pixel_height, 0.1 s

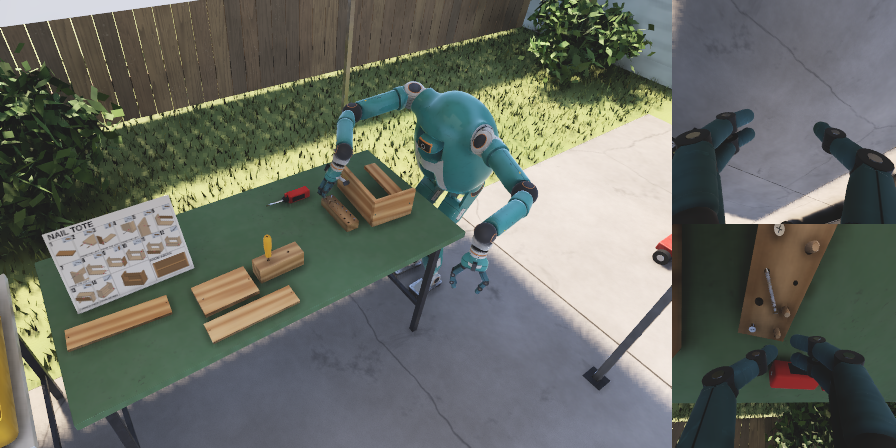R 16 1282 1578, -31 95 1, -53 -16 -83, 13, tips 0 -16 145, 12 15 146, -12 15 147. L 533 1251 1037, -6 98 -16, 93 0 -38, 66, tips 0 42 145, 12 -41 147, -12 -41 147. Base. Camera 1359, 3 68 73, 100 -5 0

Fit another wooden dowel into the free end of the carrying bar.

R324192072499501500501t500500500i500500500m500501500 L465285108500500500499t500501500i500500500m500500500 B500500500
